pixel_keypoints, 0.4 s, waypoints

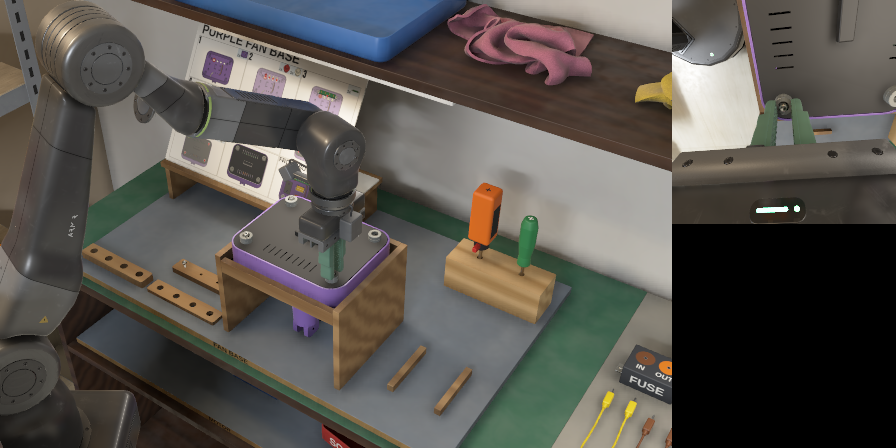R -6 68 1374, -1 81 59, 58 -48 66, 15. Camera 1908, -1 -79 -61

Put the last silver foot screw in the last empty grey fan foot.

R495464495489565496502548496
